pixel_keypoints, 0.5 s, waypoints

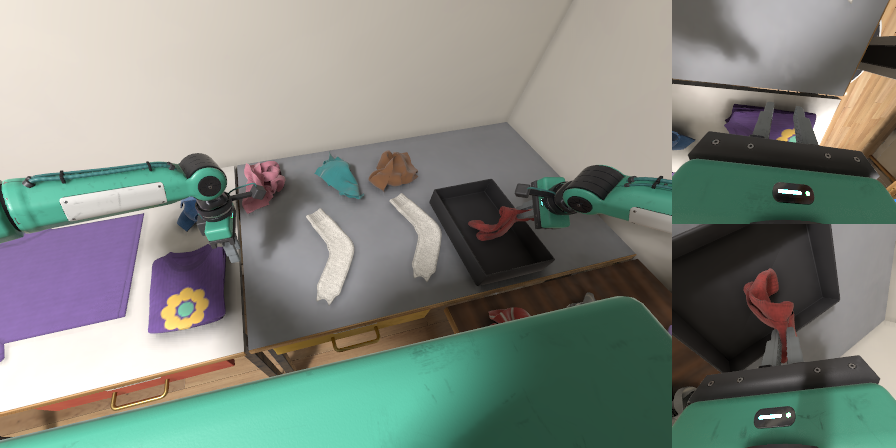R 481 -31 745, 1 16 99, 1 -99 16, 9. L -239 64 682, 5 73 68, 23 65 -72, 30. Base. Head -12 54. Camera 1511, 0 -59 -81

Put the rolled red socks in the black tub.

R742497449706536439703524446 L382482501398551500399528500 B500500500
